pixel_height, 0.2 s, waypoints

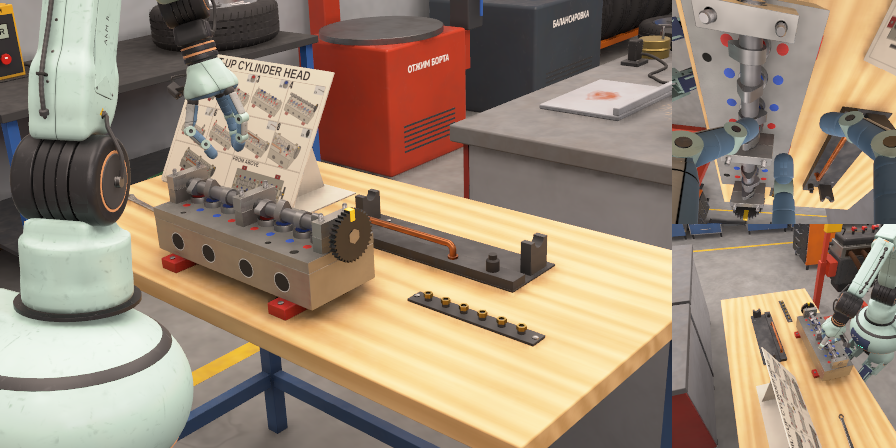R -214 455 1498, 23 96 -17, 89 -14 43, 46, tips 0 -33 146, 37 21 147, -16 9 147. Base. Camera 655, -2 38 92, 100 6 0

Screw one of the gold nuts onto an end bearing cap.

R260148195503484503486t500512500i490494500m500500500 B500500500
